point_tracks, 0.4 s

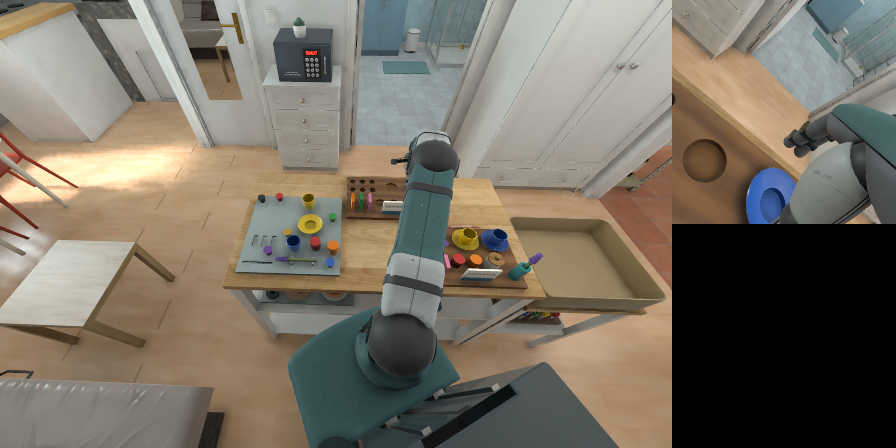R 304 -207 1069, 8 64 76, 15 -76 63, 96, tips 15 -13 123, 21 106 124, 4 106 125. Base. Head -24 53. Camera 1644, 0 -61 -80
0: (410.4, 149.9, 0.977)
1: (406.7, 183.3, 1.032)
2: (406.0, 165.9, 1.105)
3: (0.015, -0.013, 0.123)
4: (0.021, 0.106, 0.124)
5: (0.004, 0.106, 0.125)
base: (0.000, 0.000, 0.000)
head: (-0.416, 0.920)

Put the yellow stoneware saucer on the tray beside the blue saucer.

0: (387.3, 159.4, 0.953)
1: (385.5, 193.0, 1.009)
2: (383.8, 174.3, 1.082)
5: (0.004, 0.107, 0.125)
